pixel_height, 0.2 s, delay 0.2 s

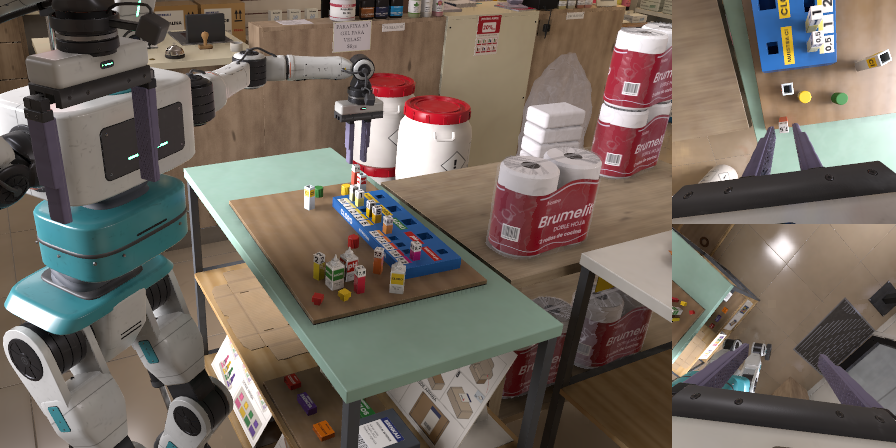R -259 330 720, 0 100 0, -49 0 -87, 128. L 81 693 1776, 0 100 0, -91 -1 -42, 32. Base. Camera 788, 1 45 89, 100 -3 0

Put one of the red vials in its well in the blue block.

R107188457 L355168061500500500500 B500500500
